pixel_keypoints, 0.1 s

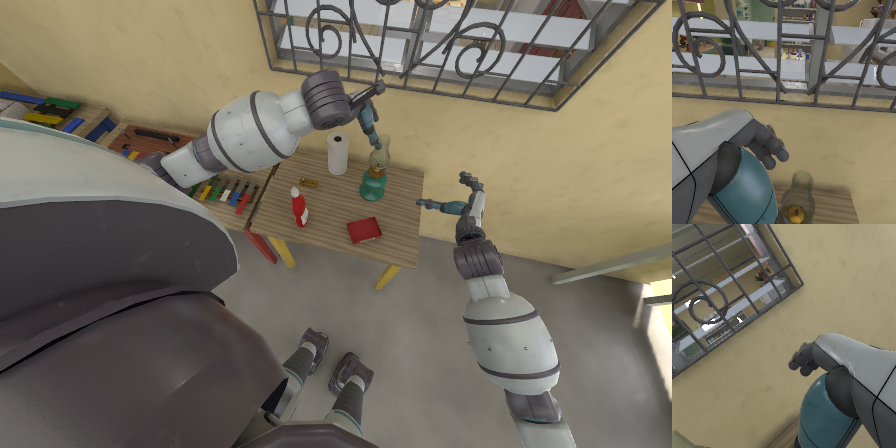R 323 -106 682, -44 -54 72, 86 -48 17, 119, tips 21 -25 145, 30 141 147, 6 144 146. L 109 -272 651, 55 34 77, 9 88 -46, 84, tips 22 -5 153, 34 -109 155, 9 -110 154. Base. Camera 835, 0 -45 -89

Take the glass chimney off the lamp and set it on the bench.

R634471601584466574613432588t500498500i500499501m500499500 L516302516538367518533333510t500498500i500501500m500501500 B500500500
